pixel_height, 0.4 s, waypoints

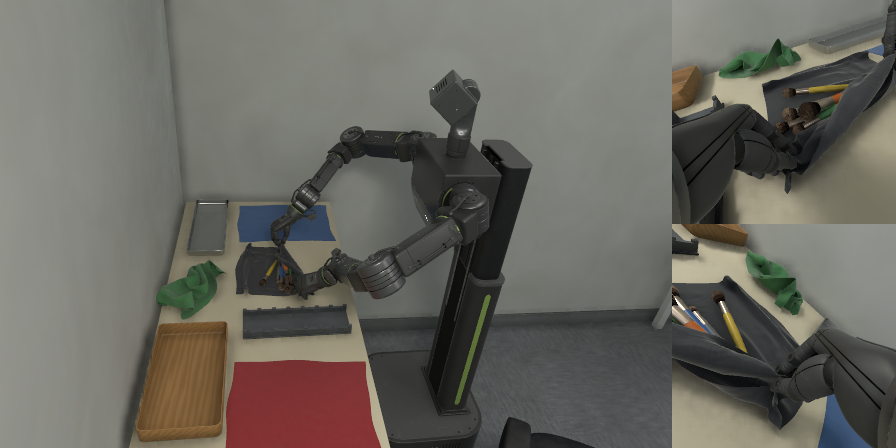R -124 1023 1497, -2 99 -15, -94 -7 -34, 0, tips 13 35 105, 19 43 106, 4 37 105, -10 38 102, -23 40 92. L -22 1047 1293, -7 88 47, 99 0 14, 0, tips 12 -35 105, 18 -45 106, 2 -43 106, -11 -38 102, -23 -40 92. Base. Camera 1069, 4 52 85, 100 -7 0

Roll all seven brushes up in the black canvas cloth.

R279244049t504530483i497481491m501492495r500500500l500500500 L304287026498499500500t505468483i497519491m503510494r500500500l500500500 B500500500
